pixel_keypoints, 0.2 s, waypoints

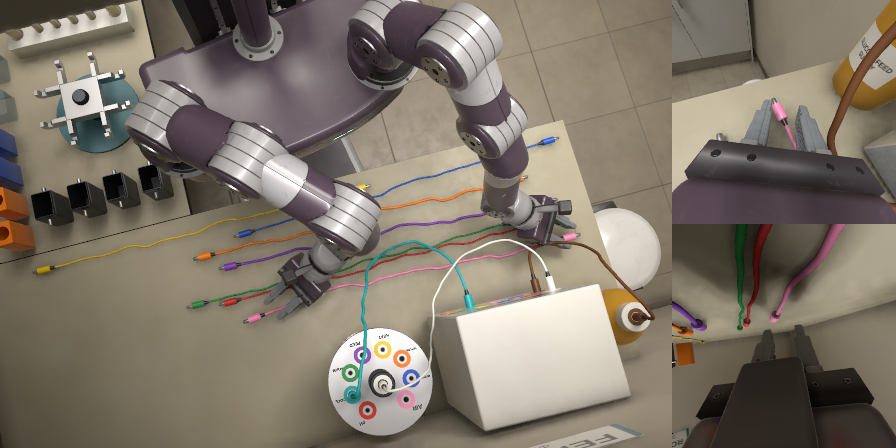R -123 172 1278, -61 63 48, 67 73 -10, 31. L 498 24 1320, 79 33 52, -30 94 -15, 35. Base. Camera 1343, 0 -15 -99

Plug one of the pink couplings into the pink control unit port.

R475570500 L696489509 B500500500
